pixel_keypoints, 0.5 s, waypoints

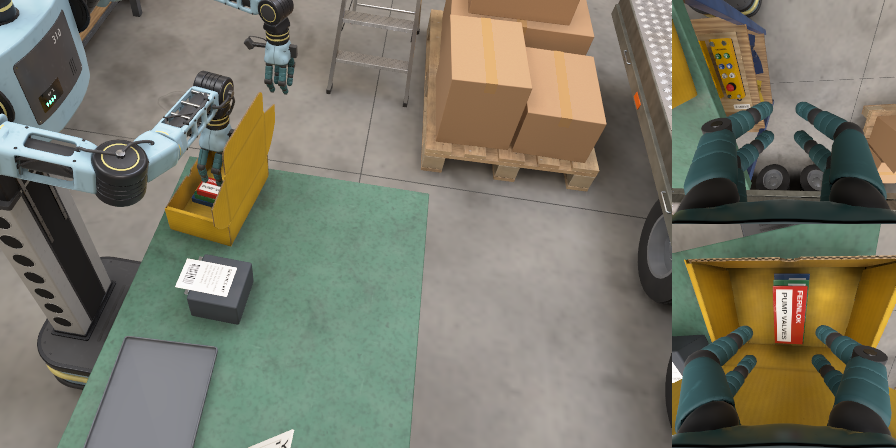R -279 -133 1376, -9 69 72, 28 -67 69, 65, tips 19 -40 131, 19 41 131, -19 41 131, -19 -41 131. L -150 -379 1562, -2 67 74, 23 -72 65, 23, tips 19 20 131, 19 -19 131, -19 -19 131, -19 20 131. Base. Camera 1135, 6 -62 -78

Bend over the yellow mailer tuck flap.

R380355498376432498391400498m500501500r500500500 L442233499448283501442300498t500501500i500500500m500500500r500500499 B495506496
